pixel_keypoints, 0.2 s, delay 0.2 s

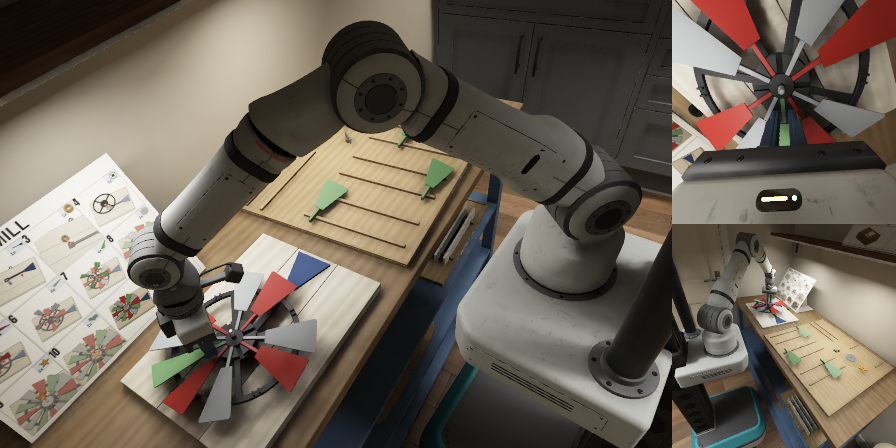R -216 205 804, 12 71 69, 45 58 -68, 12. Base. Camera 744, -13 -70 -70

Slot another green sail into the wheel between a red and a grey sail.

R345606487 B500500500
